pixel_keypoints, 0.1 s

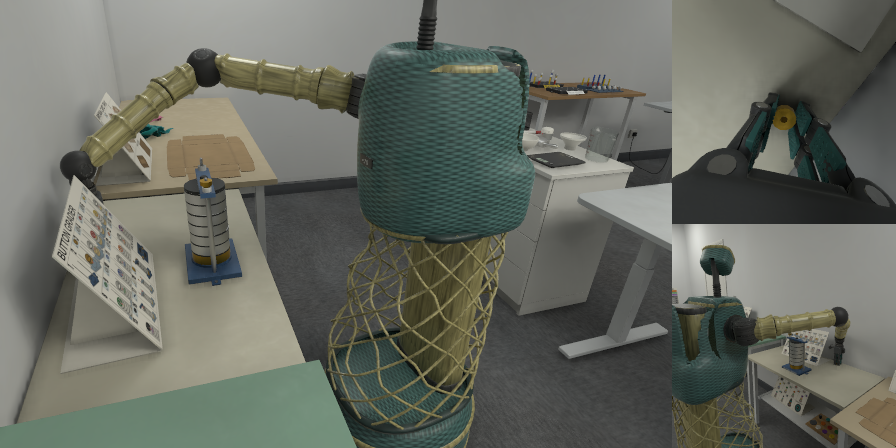R -705 51 1347, -3 89 45, -86 20 -47, 25. Base. Camera 698, 4 -89 -45

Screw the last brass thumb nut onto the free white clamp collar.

R251460493263515489255517497 B500500500
